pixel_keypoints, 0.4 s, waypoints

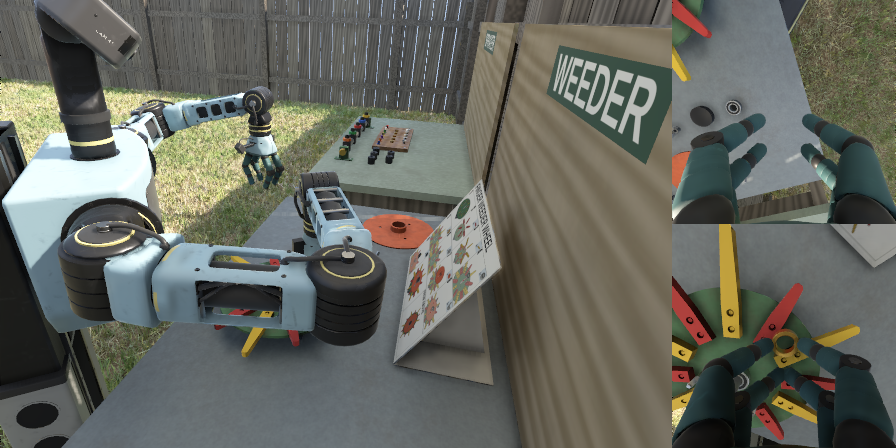R -36 133 836, -2 89 46, 37 44 -82, 23, tips 19 -18 131, 19 22 131, -19 6 130, -19 -5 130. L -209 -125 1141, -3 89 46, -83 -27 48, 37, tips 19 27 131, 19 -27 131, -19 -27 131, -19 27 131. Base. Camera 619, 3 -89 -46

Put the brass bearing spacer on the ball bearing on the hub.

R437500541438568530442578547t500511496i500483494m500486493r500513493 L424372501418430503435438499t500500500i500500500m500501500r500501500 B500500500
